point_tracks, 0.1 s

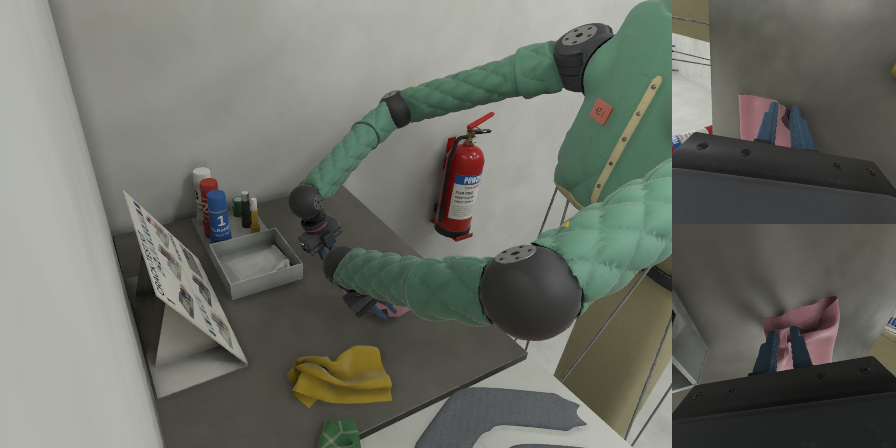R -11 103 1327, 32 77 56, 73 -57 37, 18. L 126 216 1163, 54 60 59, -74 67 -1, 18. Base. Camera 838, 3 -84 -55
0: (316.2, 227.0, 1.261)
1: (325.9, 263.9, 1.320)
2: (335.9, 255.7, 1.334)
10: (361.8, 285.8, 1.092)
11: (380.9, 316.6, 1.162)
12: (392.3, 306.2, 1.163)
base: (0.000, 0.000, 0.000)

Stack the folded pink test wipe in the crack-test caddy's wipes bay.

0: (315.7, 226.3, 1.259)
1: (325.4, 263.3, 1.319)
2: (335.4, 255.1, 1.333)
10: (361.2, 285.2, 1.089)
11: (380.4, 316.1, 1.160)
12: (391.8, 305.7, 1.160)
